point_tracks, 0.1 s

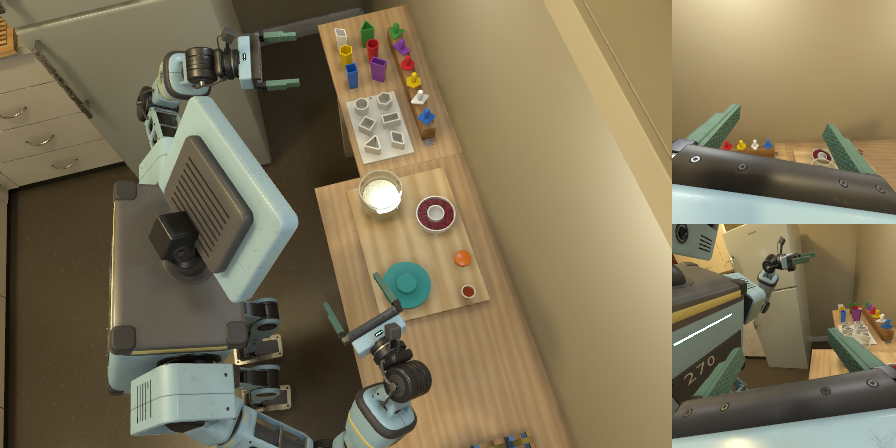R 35 145 1168, -49 -75 45, 86 -49 11, 110. L -99 -376 1287, 100 -8 2, 8 96 -28, 110. Base. Camera 1456, -8 -40 -91
0: (382.4, 341.4, 1.114)
1: (325.0, 308.6, 1.160)
2: (378.7, 276.8, 1.175)
10: (239.1, 62.2, 1.284)
11: (293.3, 83.8, 1.269)
12: (289.9, 33.9, 1.305)
base: (0.000, 0.000, 0.000)

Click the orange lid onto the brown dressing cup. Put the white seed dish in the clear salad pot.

0: (384.2, 339.6, 1.120)
1: (336.5, 300.9, 1.170)
2: (374.2, 280.2, 1.180)
10: (241.5, 63.7, 1.301)
11: (294.0, 79.1, 1.292)
12: (292.8, 44.7, 1.316)
